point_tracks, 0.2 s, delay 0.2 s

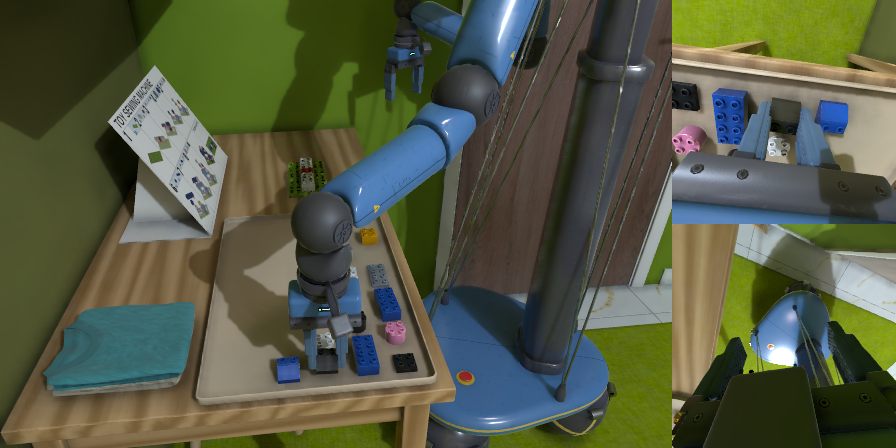R 189 -370 1426, 2 86 51, 78 -33 53, 94. L -13 190 735, 2 86 51, -100 4 -4, 30. Base. Camera 574, -2 -86 -51
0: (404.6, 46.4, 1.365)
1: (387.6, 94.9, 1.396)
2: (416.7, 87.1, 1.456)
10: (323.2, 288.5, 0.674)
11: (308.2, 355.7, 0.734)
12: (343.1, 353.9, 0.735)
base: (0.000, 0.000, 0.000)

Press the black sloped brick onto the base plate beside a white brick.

0: (404.7, 46.4, 1.365)
1: (387.6, 94.9, 1.396)
2: (416.7, 87.1, 1.456)
10: (322.3, 241.6, 0.695)
11: (317.3, 310.7, 0.754)
12: (331.4, 308.5, 0.758)
